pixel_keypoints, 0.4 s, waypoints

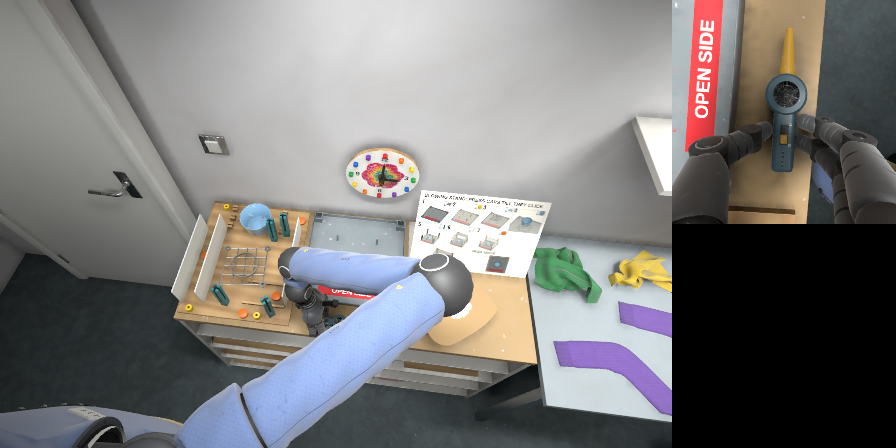R -38 323 1310, 26 53 81, -10 84 -53, 30, tips 0 -26 177, 15 26 178, -15 26 178. Base. Camera 1312, 0 -53 -85

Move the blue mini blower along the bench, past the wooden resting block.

R477623500489635496487648504t500523490i500482493m500482493 B500500500
